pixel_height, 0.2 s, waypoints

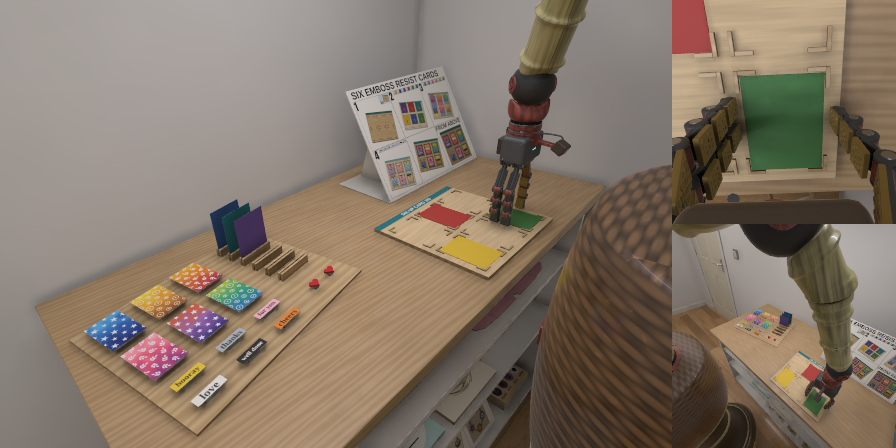R 380 461 852, 0 100 0, 72 0 70, 86. Base. Camera 489, -2 49 87, 100 5 0

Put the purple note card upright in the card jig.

R510194064500500499500 B500500500
